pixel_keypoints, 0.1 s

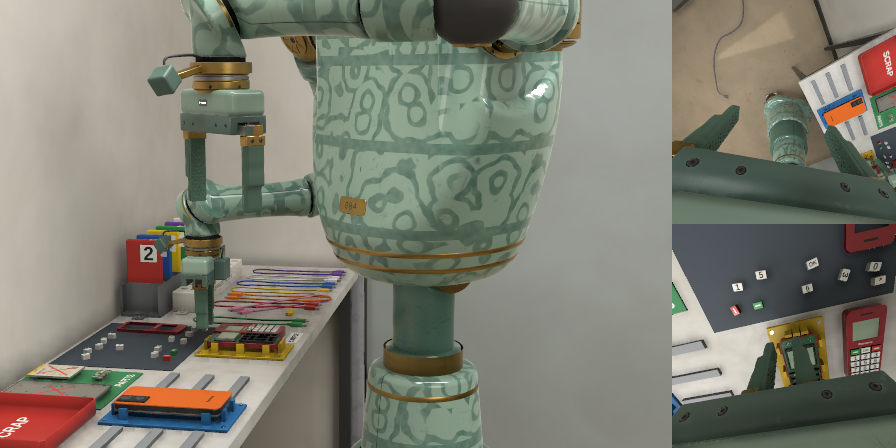R -235 172 1710, 0 99 16, 17 -16 97, 21. L -129 -32 1091, 0 99 16, -61 -12 78, 110. Base. Camera 503, 0 -99 -16

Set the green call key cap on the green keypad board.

R343556494342659494348650494 L384300500359450500417467500 B500500500
